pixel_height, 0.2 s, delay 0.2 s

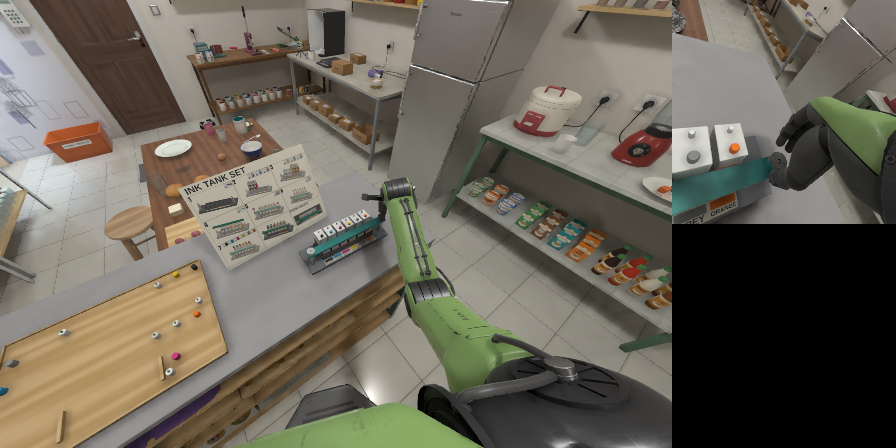R 169 588 571, 0 100 0, 20 0 98, 32, tips 14 22 125, 23 69 125, 6 69 126, -10 40 66. Base. Camera 683, 0 75 66, 100 0 0

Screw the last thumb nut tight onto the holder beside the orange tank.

R378212095500497500492t505508499i500500500m500499499r500500500 B500500500
